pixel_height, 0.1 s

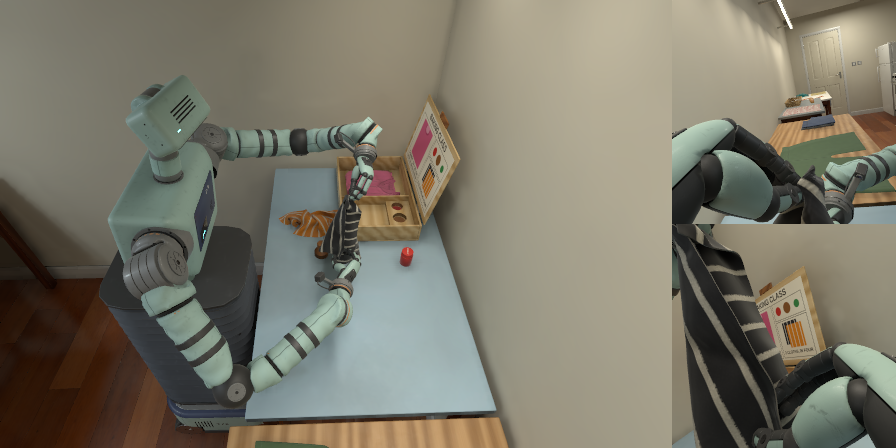R 29 844 740, -37 26 89, 89 -17 42, 22, tips 13 22 104, 18 56 105, 4 56 105. L 55 665 792, -44 72 -54, -44 35 83, 0, tips 12 -38 103, 17 -46 105, 4 -41 104. Base. Camera 1042, 1 70 72, 100 -2 0

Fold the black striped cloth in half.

R340254198500500500494t500502500i500496500m500496500 L351195377t502488495i500511495m499502499 B500500500
